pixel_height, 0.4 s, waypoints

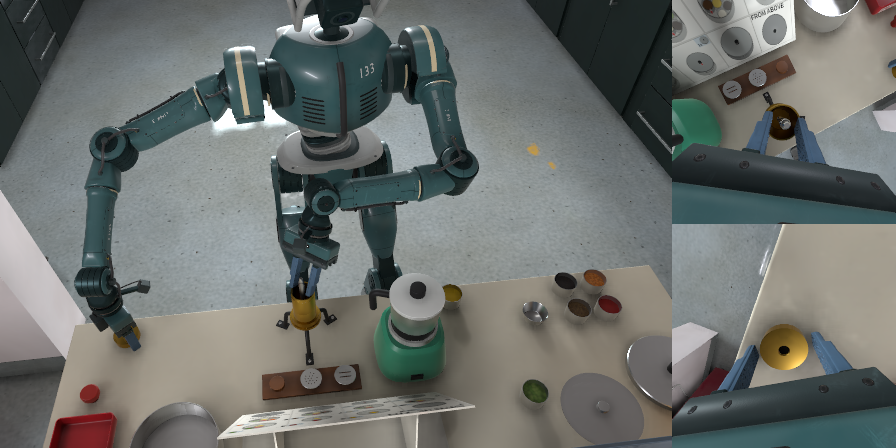R -530 1094 678, 1 100 0, 70 -1 -72, 74. L -94 914 682, -23 90 -37, -84 0 54, 32. Base. Camera 1107, -2 73 69, 100 2 0

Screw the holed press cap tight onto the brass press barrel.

R125333013500500500475 L301284193 B500500500
